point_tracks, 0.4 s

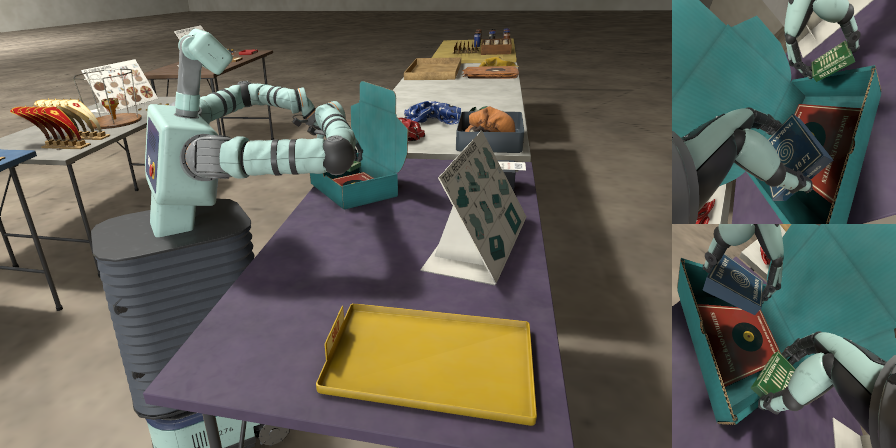R 44 -192 1702, 7 90 42, 61 -37 70, 55, tips 12 5 105, 18 73 106, 3 73 105. L -18 -248 1828, 7 90 43, -100 3 9, 69, tips 12 1 105, 18 -80 105, 4 -81 105. Base. Camera 698, -6 -90 -43
0: (346.7, 125.6, 1.651)
1: (341.8, 166.2, 1.676)
2: (355.8, 159.2, 1.728)
3: (0.012, 0.005, 0.105)
4: (0.018, 0.073, 0.106)
5: (0.003, 0.073, 0.105)
10: (327.2, 115.8, 1.776)
11: (316.8, 151.0, 1.832)
12: (342.7, 149.9, 1.824)
13: (0.012, 0.001, 0.105)
14: (0.018, -0.080, 0.105)
15: (0.004, -0.081, 0.105)
base: (0.000, 0.000, 0.000)

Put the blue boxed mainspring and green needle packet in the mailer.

0: (346.8, 125.7, 1.651)
1: (343.4, 165.4, 1.681)
2: (354.4, 159.9, 1.723)
3: (0.016, 0.051, 0.091)
4: (0.017, 0.046, 0.101)
5: (0.003, 0.055, 0.101)
10: (327.2, 115.7, 1.776)
11: (319.0, 150.8, 1.831)
12: (340.5, 149.9, 1.824)
13: (0.015, -0.043, 0.098)
14: (0.017, -0.049, 0.103)
15: (0.004, -0.064, 0.104)
base: (0.020, 0.029, 0.006)
